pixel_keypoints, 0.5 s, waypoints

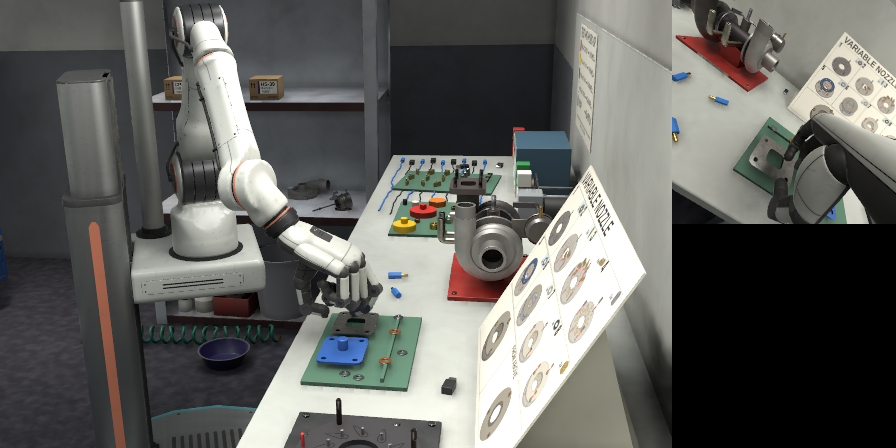R 7 169 1470, 9 96 28, 98 -3 -20, 19, tips 24 38 155, 24 95 156, 9 62 105, -14 57 94, -30 55 84. Base. Camera 1450, -3 -95 -30

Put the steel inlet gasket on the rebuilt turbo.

R498550509495644509513644510t500500500i499500500m500500500r500500500l500500500
